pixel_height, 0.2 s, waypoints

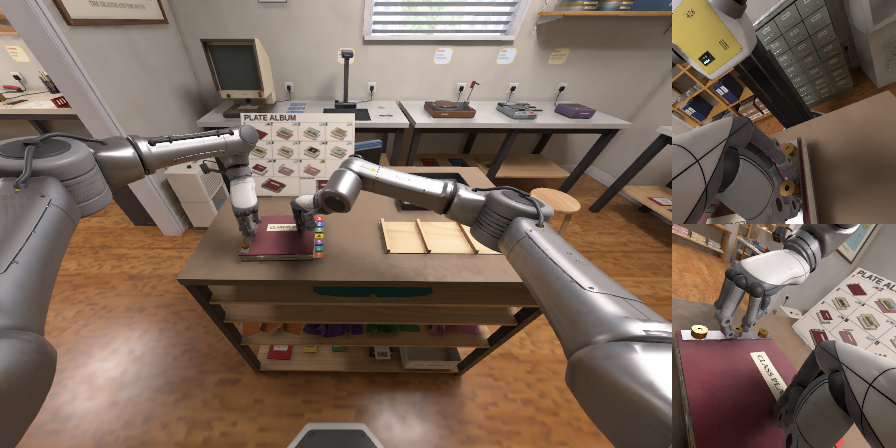R -108 472 496, -19 98 0, -63 -12 76, 0, tips 22 48 87, 18 53 135, 7 47 80, -11 44 72. L -260 462 490, 0 100 0, -36 0 93, 16, tips 16 -32 134, 26 -65 135, 7 -65 136, -11 -46 60. Base. Head 0 42. Camera 515, 0 67 74, 100 0 0

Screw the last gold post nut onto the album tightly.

R300231035499500499500t500500501i501497499m499500499r500500500 L248227054501438500507t499505500i500493500m500494499r500501502 B500500500 E501500
